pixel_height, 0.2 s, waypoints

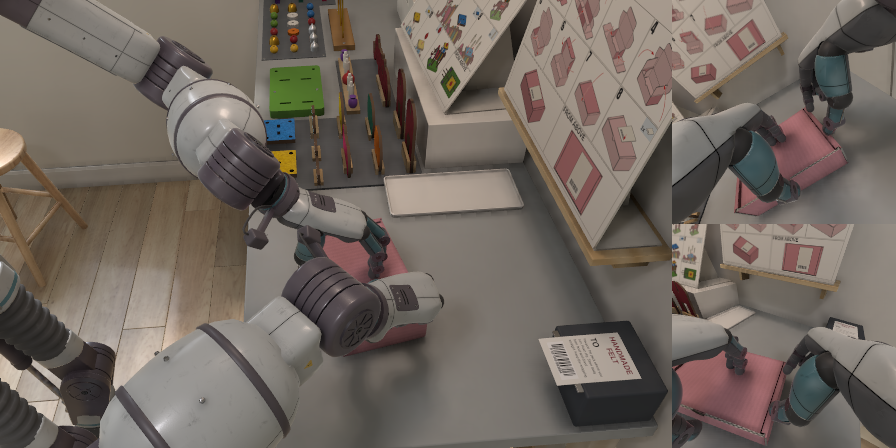R 64 692 561, -11 90 41, 97 0 26, 33, tips 23 20 153, 22 94 154, 8 54 90. L -9 692 647, 5 100 2, -97 6 -24, 79, tips 22 -14 154, 30 -110 155, 5 -117 156. Base. Camera 775, -2 67 74, 100 2 0

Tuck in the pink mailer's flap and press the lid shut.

R386323060499501501498t498501500i499499500m500500500 L330277075500502501503t500508499i500500500m500509499 B500500500
